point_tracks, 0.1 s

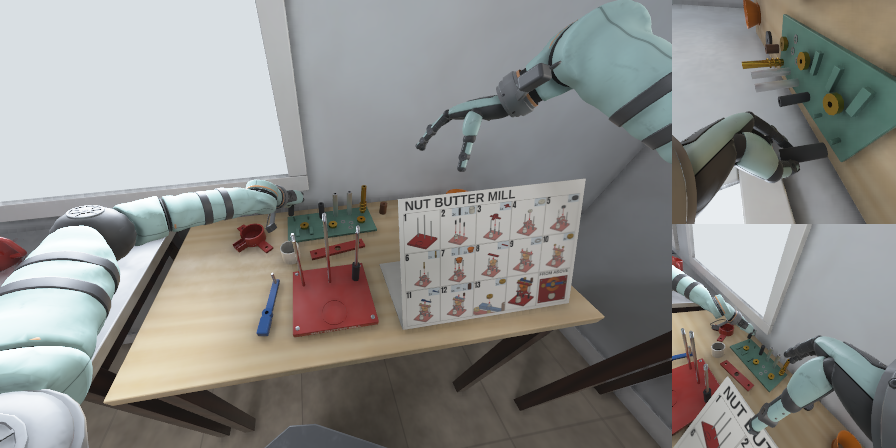R 196 -131 421, -33 80 51, -47 -60 64, 81, tips 13 -10 103, 18 89 104, 3 90 105. L -149 -70 746, -32 8 94, -88 33 -33, 5, tips 11 -27 104, 16 -52 105, 5 -37 55. Base. Head 14 35. Camera 1374, -3 -74 -67
0: (481.4, 82.1, 0.360)
1: (461.7, 165.2, 0.388)
2: (420.2, 143.5, 0.453)
3: (0.013, -0.010, 0.103)
4: (0.018, 0.089, 0.104)
5: (0.003, 0.090, 0.105)
10: (295.7, 194.7, 0.633)
11: (286.6, 203.1, 0.742)
12: (293.7, 200.8, 0.750)
13: (0.011, -0.027, 0.104)
14: (0.016, -0.052, 0.105)
15: (0.005, -0.037, 0.055)
base: (0.000, 0.000, 0.000)
head: (0.245, 0.608)

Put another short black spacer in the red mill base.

0: (481.3, 82.2, 0.360)
1: (461.6, 165.2, 0.388)
2: (420.1, 143.5, 0.453)
10: (295.8, 194.7, 0.633)
11: (287.4, 202.9, 0.743)
12: (293.1, 201.1, 0.750)
13: (0.016, -0.044, 0.098)
14: (0.016, -0.034, 0.098)
15: (0.005, -0.037, 0.054)
head: (0.247, 0.609)
